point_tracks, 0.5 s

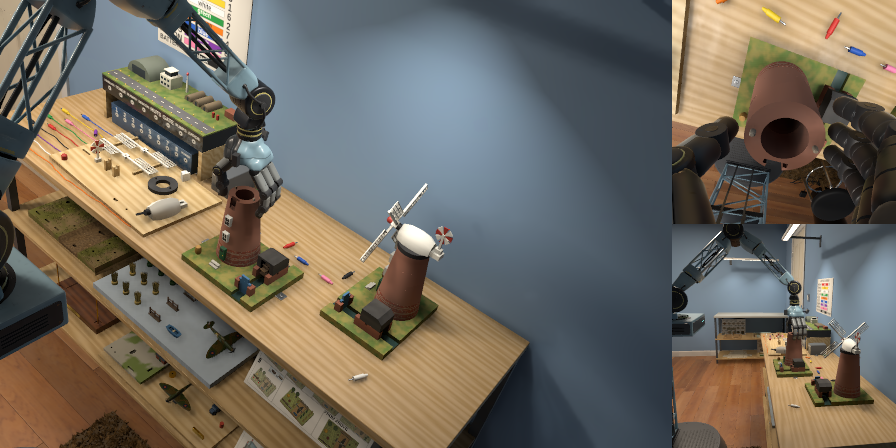R -233 -69 1566, -15 80 58, 91 34 -23, 98, tips 0 -62 176, 30 59 178, 0 60 178, -30 59 178. Base. Camera 1106, 18 -79 -58
0: (246.6, 154.9, 1.497)
1: (223.3, 188.1, 1.580)
2: (264.0, 203.5, 1.552)
3: (0.000, -0.062, 0.176)
4: (0.030, 0.059, 0.178)
5: (0.000, 0.060, 0.178)
6: (-0.030, 0.059, 0.178)
base: (0.000, 0.000, 0.000)

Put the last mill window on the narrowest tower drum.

0: (246.6, 145.4, 1.484)
1: (223.2, 179.5, 1.567)
2: (264.1, 194.7, 1.540)
4: (0.030, 0.060, 0.178)
5: (0.000, 0.059, 0.178)
6: (-0.030, 0.060, 0.178)
